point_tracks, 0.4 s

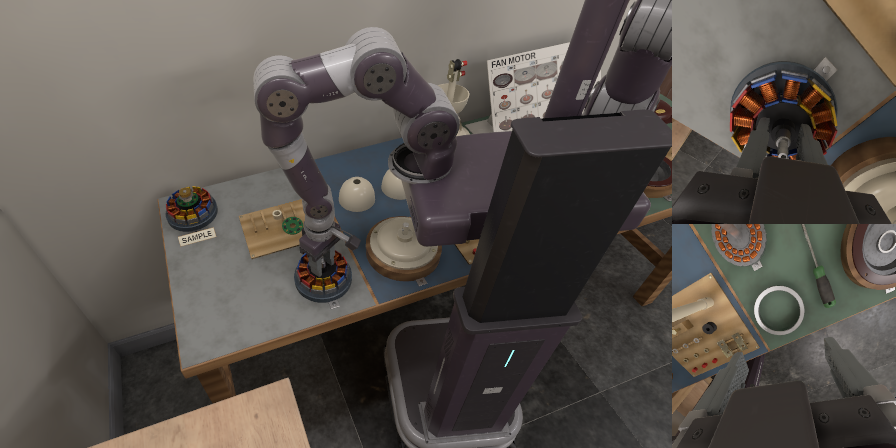R 682 -220 1162, 3 68 73, 100 -8 3, 94. L -34 101 1148, 3 68 73, 64 -57 51, 35. Base. Camera 967, -3 -68 -73
0: (626.5, 93.4, 1.074)
1: (583.7, 137.3, 1.160)
2: (628.0, 134.1, 1.164)
10: (318.9, 231.4, 1.060)
11: (328.7, 256.9, 1.162)
12: (314.1, 270.6, 1.134)
base: (0.000, 0.000, 0.000)

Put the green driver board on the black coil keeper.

0: (626.6, 93.4, 1.074)
1: (583.8, 137.3, 1.160)
2: (628.0, 134.1, 1.164)
10: (318.8, 230.8, 1.058)
11: (329.5, 255.6, 1.161)
12: (313.1, 271.0, 1.130)
